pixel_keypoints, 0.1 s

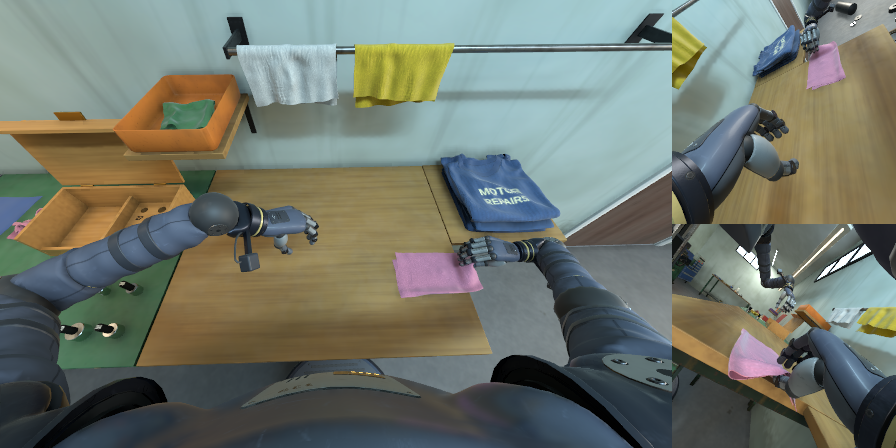R 393 120 681, -72 38 58, -70 -40 -60, 16, tips 15 33 124, 21 63 125, 4 63 125, -13 62 122, -28 64 109. L -89 51 555, 9 53 84, -87 45 -20, 44, tips 15 -17 124, 21 -76 125, 4 -76 125, -12 -77 121, -27 -79 109. Base. Head -3 54. Camera 1454, 0 -58 -81

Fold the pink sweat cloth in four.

R673540501629560497626556505t500503499i500497500m500498500r500496500l500496500 L450489500451540498476519501t500500500i501500500m500500500r500500500l500500500 B500500500 E500500
